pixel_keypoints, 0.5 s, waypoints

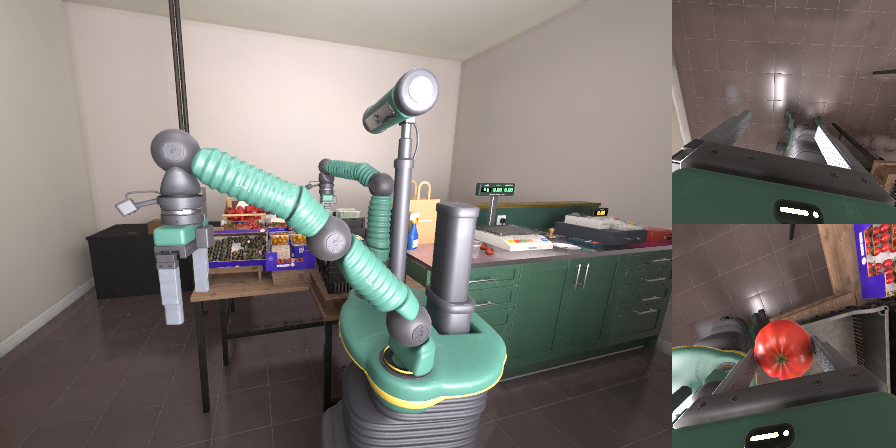R -47 6 1275, -2 98 21, -16 -21 97, 87. L -267 137 512, -2 98 20, -10 -20 97, 110. Base. Camera 520, 2 -98 -20

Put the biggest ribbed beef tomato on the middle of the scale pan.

R489461500490503505487497495 L350515501367589500338637501 B378471496
